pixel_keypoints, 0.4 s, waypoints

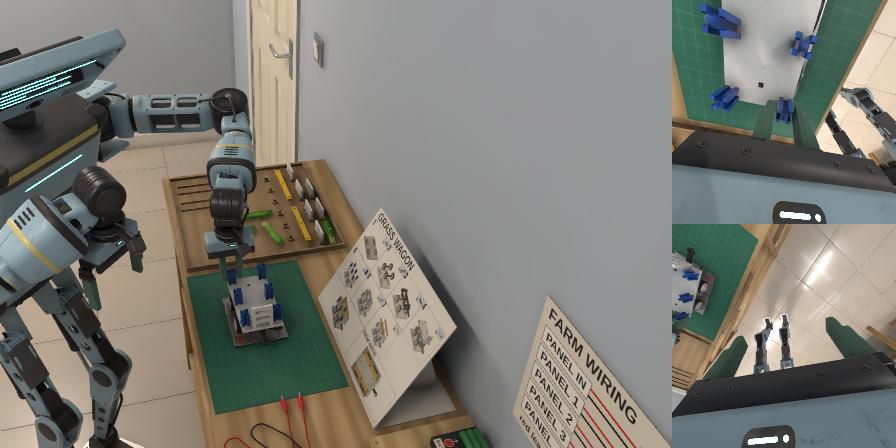R -412 113 1321, -4 81 59, -42 52 -74, 110. L -256 122 1723, -4 80 59, -95 15 -27, 25. Base. Camera 1220, 5 -81 -59

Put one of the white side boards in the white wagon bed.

R272512500 L393512498384572497405567498
